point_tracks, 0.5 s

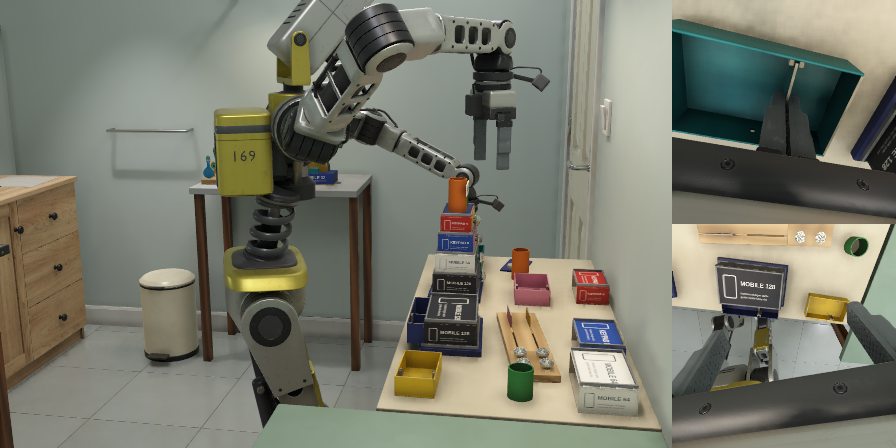R 277 -118 1416, 2 98 22, 15 22 -97, 110. L 338 82 2076, 3 98 22, -23 22 -95, 1. Base. Camera 577, -2 -98 -22
0: (491.6, 89.0, 1.389)
1: (478.1, 152.3, 1.479)
2: (502.8, 162.2, 1.353)
10: (464.4, 209.5, 2.050)
11: (463.9, 255.4, 2.066)
12: (464.5, 253.3, 2.086)
base: (0.000, 0.000, 0.000)

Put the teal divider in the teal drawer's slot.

0: (491.7, 89.0, 1.389)
1: (478.2, 152.4, 1.479)
2: (502.8, 162.2, 1.353)
10: (464.4, 209.9, 2.050)
11: (463.6, 256.5, 2.059)
12: (464.7, 253.0, 2.093)
